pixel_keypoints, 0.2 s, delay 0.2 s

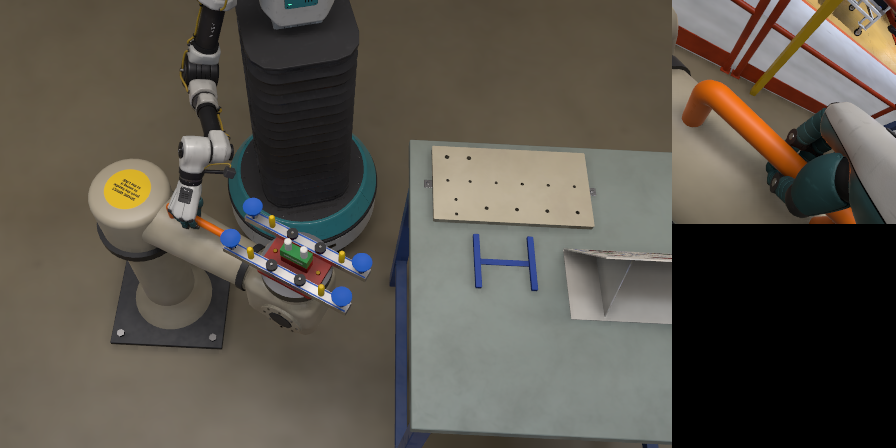R -381 -2 1967, -3 48 88, -29 84 -46, 0, tips 18 42 122, 23 51 125, 5 37 117, -10 43 56, -22 42 51. Base. Camera 2524, 2 -47 -88

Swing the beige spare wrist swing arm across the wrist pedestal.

R341480490351508490347517490t501531483i495482491m500498500r500500500l501499501
